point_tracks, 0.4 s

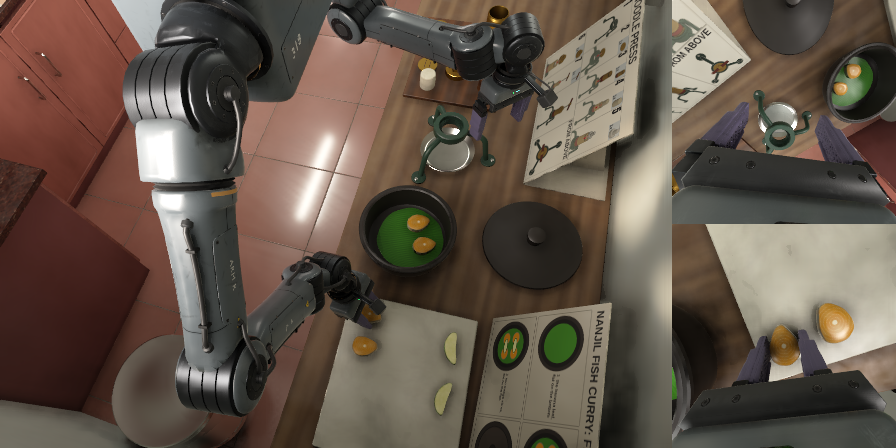R 75 200 1101, 42 52 74, -43 83 -34, 40. L 340 -214 1041, 8 53 85, -89 42 -18, 94. Base. Camera 1120, -11 -43 -90
0: (346.7, 289.9, 1.012)
1: (373.9, 300.7, 1.111)
2: (362.9, 324.7, 1.091)
10: (508.3, 77.7, 0.939)
11: (473.1, 132.3, 1.030)
12: (517.9, 111.7, 1.051)
base: (0.000, 0.000, 0.000)

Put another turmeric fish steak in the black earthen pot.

0: (346.2, 271.3, 0.962)
1: (374.0, 284.5, 1.061)
2: (364.3, 307.7, 1.042)
10: (508.4, 77.9, 0.939)
11: (473.2, 132.5, 1.030)
12: (517.9, 111.9, 1.051)
